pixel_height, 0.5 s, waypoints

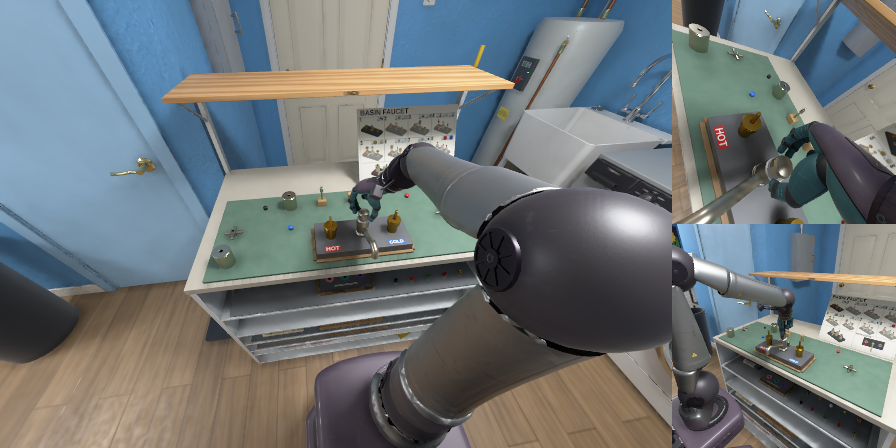R 82 449 480, 1 100 0, -71 1 70, 39, tips 15 20 124, 23 74 125, 6 74 126, -10 40 66, -22 39 60. Base. Head -7 46. Camera 580, 0 72 70, 100 0 0

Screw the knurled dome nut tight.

R363212131500356501500t500500500i500501500m500500499r500500500l500500500 B500500500
